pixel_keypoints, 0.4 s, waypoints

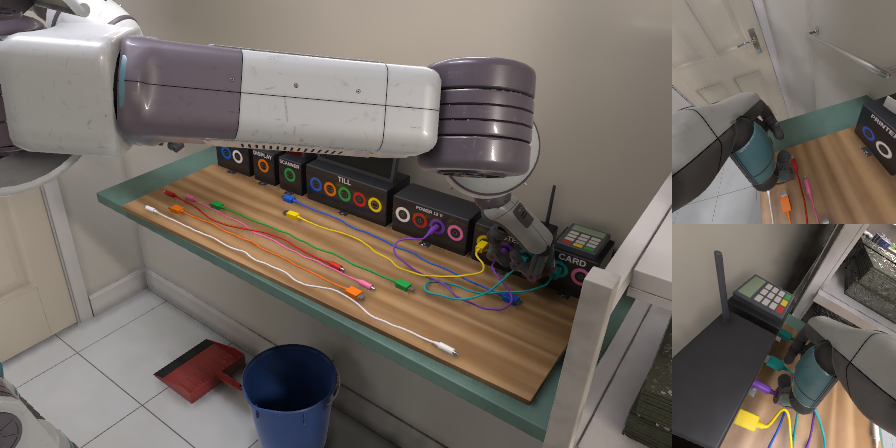R 342 91 1178, -4 74 67, 80 43 -43, 10, tips 24 37 133, 26 80 136, 9 54 92. L -404 -181 1457, 15 70 69, 83 30 -48, 11, tips 24 -36 133, 26 -81 135, 8 -54 93. Base. Camera 730, 0 -86 -51

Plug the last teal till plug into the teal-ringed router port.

R691500500671565499682574501t500503500i501495500m500500500 L312322500334386501327384498t500499499i500500500m500500500 B500500500
